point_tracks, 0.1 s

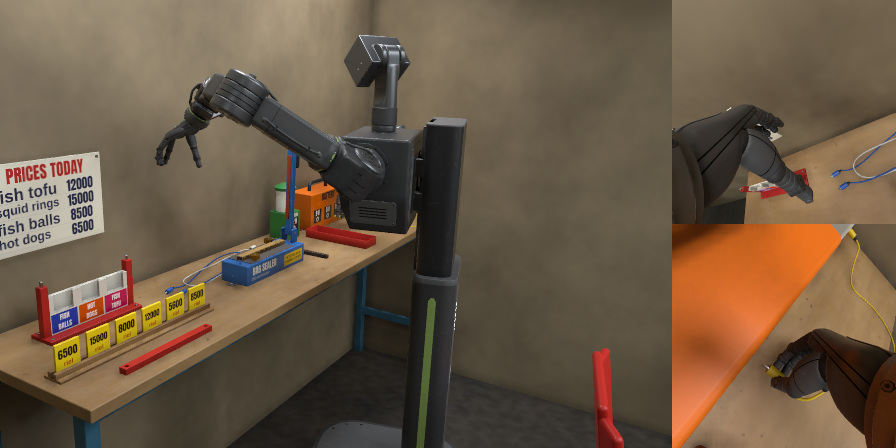R 12 -34 2364, -30 95 -10, 44 23 87, 7, tips 13 29 104, 20 49 105, 6 49 105, -8 37 47, -19 35 42. L -401 -159 1589, -4 97 26, 97 10 -23, 81, tips 13 10 103, 18 -89 104, 3 -90 105, -11 -90 102, -24 -88 86. Base. Camera 627, 4 -97 -26
0: (347.4, 184.9, 2.376)
1: (336.6, 213.4, 2.352)
2: (339.7, 215.1, 2.375)
3: (0.013, 0.029, 0.104)
4: (0.020, 0.049, 0.105)
5: (0.006, 0.049, 0.105)
6: (-0.008, 0.037, 0.047)
7: (-0.019, 0.035, 0.042)
10: (178.8, 114.8, 1.558)
11: (198.0, 163.1, 1.578)
12: (162.7, 160.2, 1.601)
13: (0.013, 0.010, 0.103)
14: (0.018, -0.089, 0.104)
15: (0.003, -0.090, 0.105)
16: (-0.011, -0.090, 0.102)
17: (-0.024, -0.088, 0.086)
base: (0.000, 0.000, 0.000)

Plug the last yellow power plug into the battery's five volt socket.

0: (343.0, 184.4, 2.383)
1: (332.9, 213.1, 2.363)
2: (335.2, 214.3, 2.380)
3: (0.017, 0.053, 0.094)
4: (0.018, 0.036, 0.100)
5: (0.005, 0.037, 0.100)
7: (-0.018, 0.035, 0.042)
10: (178.9, 114.8, 1.558)
11: (198.1, 163.1, 1.577)
12: (162.7, 160.2, 1.600)
